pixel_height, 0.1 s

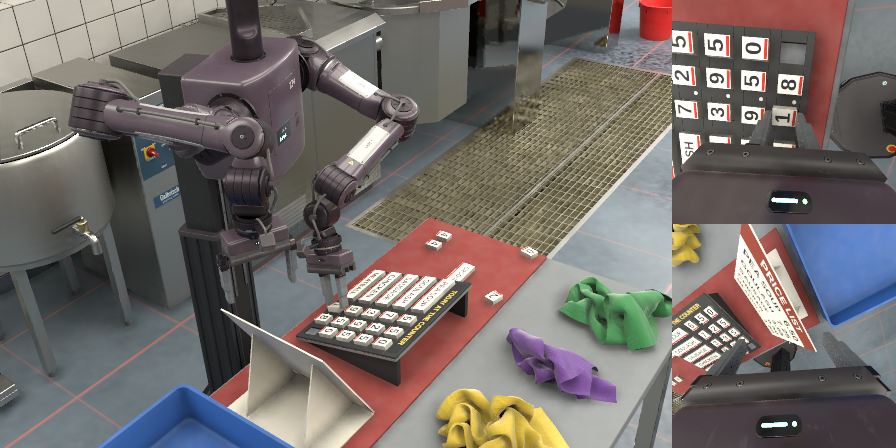R -183 827 1128, 0 100 0, -89 0 -45, 110. L -62 1095 1414, 11 92 -37, -75 32 58, 33. Base. Camera 1145, -3 53 85, 100 6 0

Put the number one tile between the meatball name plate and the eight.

R260284318 L336301047502499500491 B500500500
